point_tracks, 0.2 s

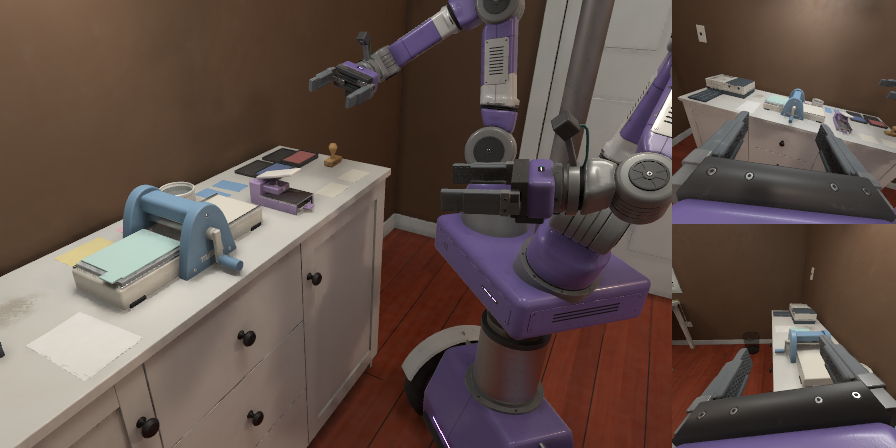R -9 -297 1127, -59 49 -64, -80 -46 39, 94. L 166 -52 688, -93 -4 36, 34 -41 84, 94. Camera 1352, 0 -89 -47
0: (360.7, 75.4, 1.203)
1: (351.3, 100.8, 1.104)
2: (311.2, 82.6, 1.149)
10: (549.7, 186.7, 0.645)
11: (460.6, 171.6, 0.736)
12: (449.0, 200.6, 0.640)

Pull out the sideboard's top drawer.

hold
